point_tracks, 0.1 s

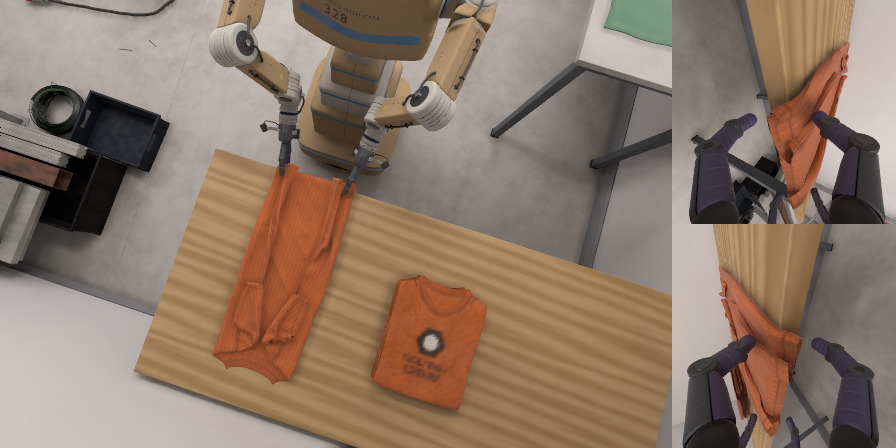R -172 -187 1245, -13 90 41, 7 -40 91, 65, tips 0 -41 146, 0 41 146. L 40 -121 1239, -40 82 42, -23 35 -91, 65, tips 0 41 146, 0 -41 147. Base. Camera 1216, 0 -10 -99
0: (286.2, 130.7, 1.196)
1: (281.0, 170.4, 1.206)
2: (285.9, 163.6, 1.284)
3: (0.000, -0.041, 0.146)
4: (0.000, 0.041, 0.146)
10: (362.8, 154.4, 1.189)
11: (344.5, 190.1, 1.200)
12: (349.6, 183.3, 1.277)
13: (0.000, 0.041, 0.146)
14: (0.000, -0.041, 0.147)
base: (0.000, 0.000, 0.000)

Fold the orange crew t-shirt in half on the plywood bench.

0: (285.4, 132.1, 1.194)
1: (280.4, 171.9, 1.204)
2: (285.4, 164.9, 1.282)
3: (0.000, -0.042, 0.146)
10: (362.6, 156.0, 1.187)
11: (344.0, 191.6, 1.199)
12: (349.2, 184.7, 1.276)
13: (0.000, 0.042, 0.146)
